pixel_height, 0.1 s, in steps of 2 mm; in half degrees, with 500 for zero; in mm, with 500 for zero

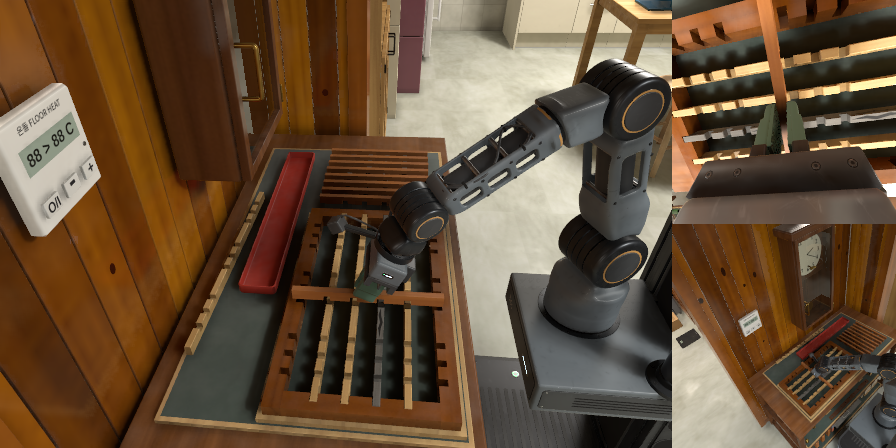R 33 615 618, -42 91 4, 11 0 99, 11. Camera 1488, -2 61 80, 100 3 0

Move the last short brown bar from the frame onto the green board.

R367266436501500500489
